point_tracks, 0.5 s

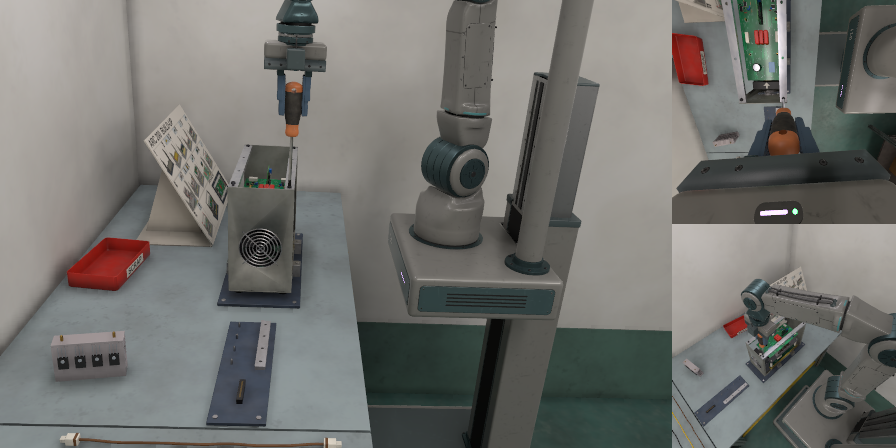R -81 -216 1142, -6 93 37, 99 2 12, 31. Base. Camera 639, 6 -92 -38
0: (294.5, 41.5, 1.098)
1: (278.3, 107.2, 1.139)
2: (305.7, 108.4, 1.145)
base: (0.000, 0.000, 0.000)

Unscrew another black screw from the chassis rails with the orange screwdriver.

0: (294.3, 42.6, 1.098)
1: (281.3, 108.8, 1.139)
2: (303.3, 109.0, 1.148)
